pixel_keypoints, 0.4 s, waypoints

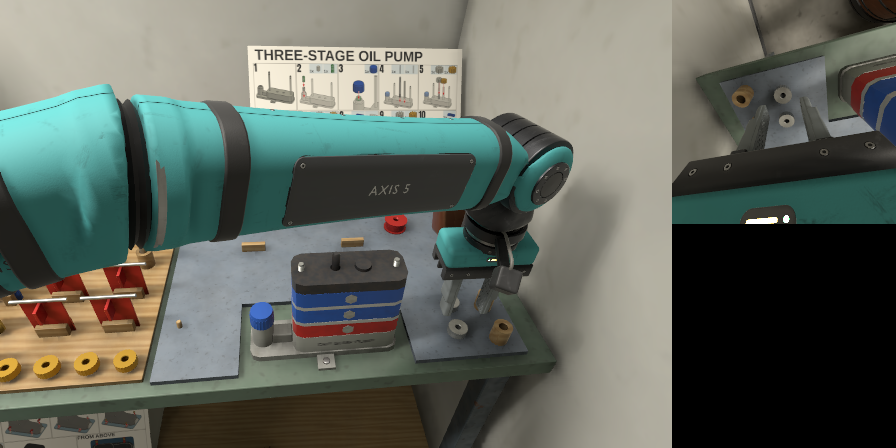R 177 110 594, -5 78 63, -99 3 -12, 42. Camera 512, 5 -78 -63

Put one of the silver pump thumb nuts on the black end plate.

R642563554639645554602658541
